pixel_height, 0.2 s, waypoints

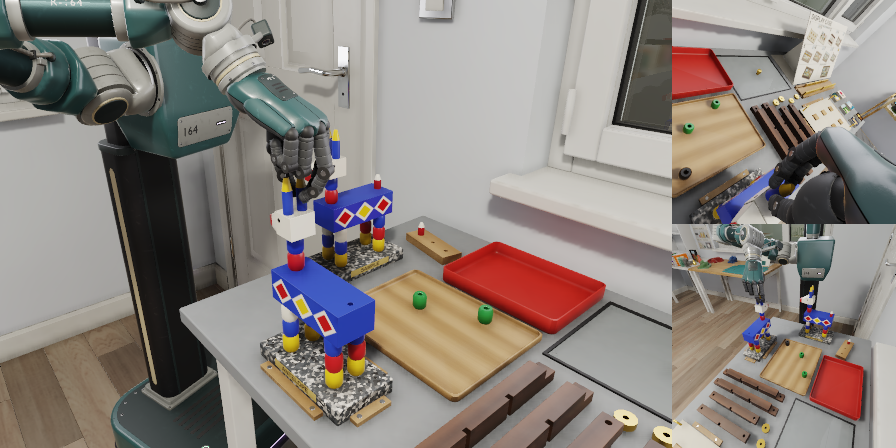R -47 213 577, 1 100 0, 92 -1 -39, 4, tips 15 38 124, 24 56 125, 6 58 125, -9 40 62, -21 40 56. Camera 457, 0 41 91, 100 1 0

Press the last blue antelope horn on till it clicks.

R298184248500500500496t501510497i499495498m500495498r500500497l500500498
